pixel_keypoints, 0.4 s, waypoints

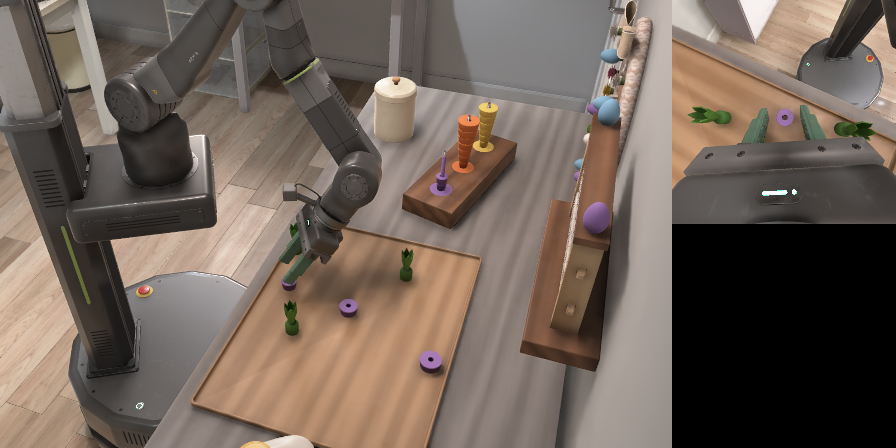R -87 80 1275, -56 69 46, -17 -63 75, 45. Base. Camera 934, -1 -77 -64

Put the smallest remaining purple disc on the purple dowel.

R487515516 B500500500
